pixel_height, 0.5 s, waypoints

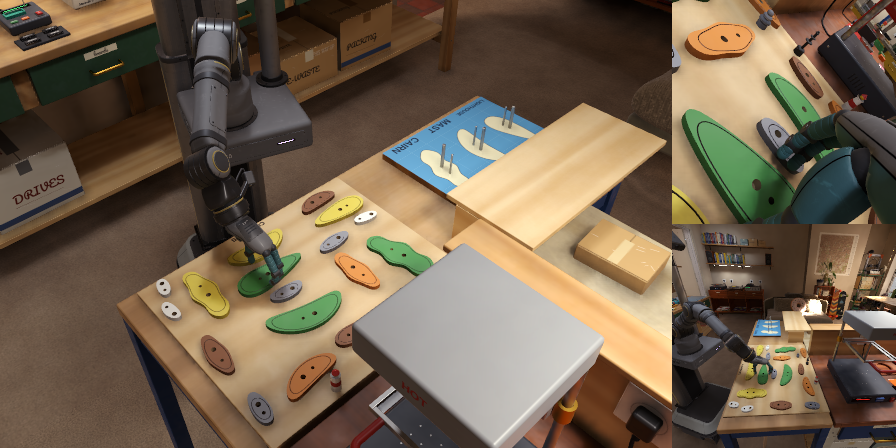R -155 878 811, 0 100 0, 71 0 -70, 57, tips 13 5 104, 18 74 105, 3 74 105. Base. Camera 916, -2 69 73, 100 2 0

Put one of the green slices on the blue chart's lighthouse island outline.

R264275015500500500500t500500500i500499499m500500500
